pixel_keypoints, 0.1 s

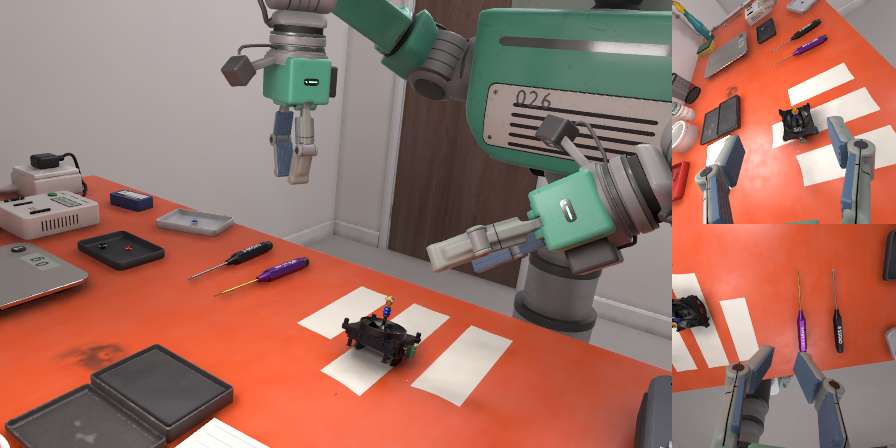R -54 -64 647, -8 94 32, -53 -31 79, 24. L 117 32 497, -77 37 52, 58 7 81, 82. Base. Camera 310, 7 -94 -32

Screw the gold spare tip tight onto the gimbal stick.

done
